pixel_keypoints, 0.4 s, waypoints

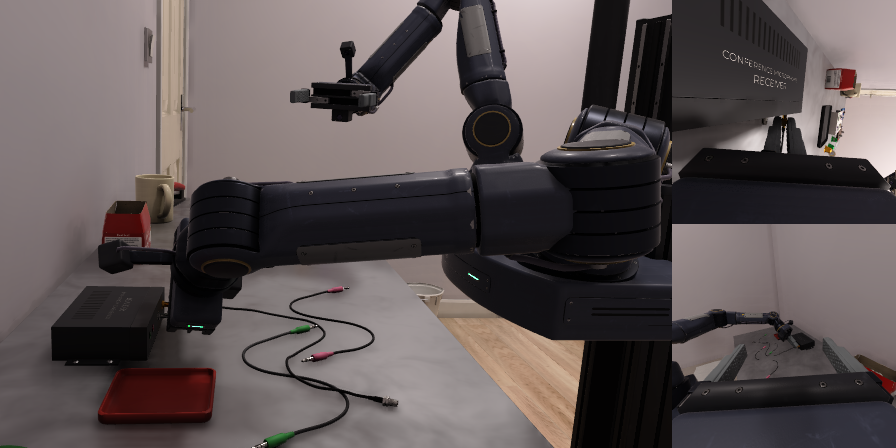R -13 -214 1066, -27 23 -93, -96 -11 25, 110. L -184 92 732, -40 40 83, -3 -91 42, 7. Camera 1058, 6 -98 -18

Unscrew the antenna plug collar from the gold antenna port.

R509308501528315501456309501 L365565500344590504341642496
